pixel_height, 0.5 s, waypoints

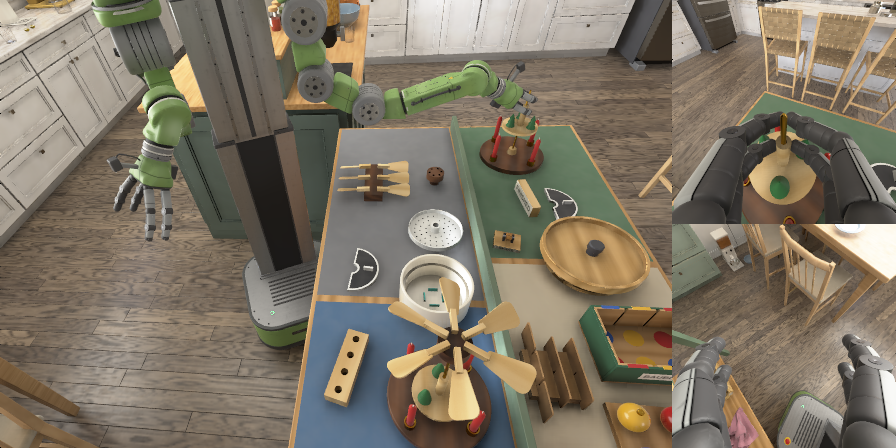R -480 563 595, -41 79 -46, -74 0 67, 126, tips 18 -74 147, 18 74 147, -18 74 147, -18 -74 147. L 562 634 1107, 82 50 26, 29 1 -96, 0, tips 18 8 146, 18 -5 146, -18 -15 147, -18 14 146. Base. Camera 839, -5 71 70, 100 8 0

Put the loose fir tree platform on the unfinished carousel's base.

R140219276m500500500 L521123130500500500500t500498499i500504499m500506498r500494498 B500500500
